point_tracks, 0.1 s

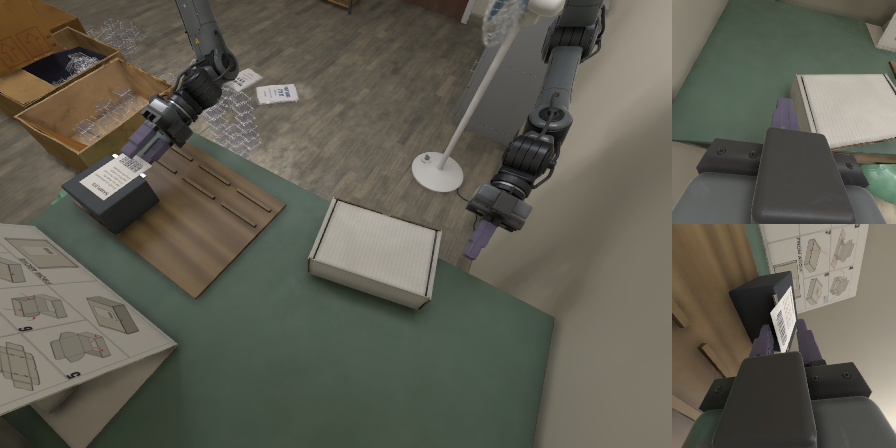R -423 -143 663, -56 80 -23, -7 -32 -94, 36. L 254 53 583, -51 86 -2, -84 -50 22, 0. Base. Camera 1457, 8 -52 -85
0: (174.9, 115.3, 0.690)
1: (145.0, 162.3, 0.689)
2: (127.5, 148.5, 0.637)
10: (502.8, 196.4, 0.585)
11: (465.6, 248.6, 0.585)
12: (475.6, 254.1, 0.581)
base: (0.000, 0.000, 0.000)

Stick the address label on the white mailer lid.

0: (174.8, 115.3, 0.690)
1: (139.7, 158.1, 0.672)
2: (133.4, 153.2, 0.654)
10: (502.7, 196.5, 0.585)
11: (465.5, 248.6, 0.585)
12: (475.5, 254.1, 0.581)
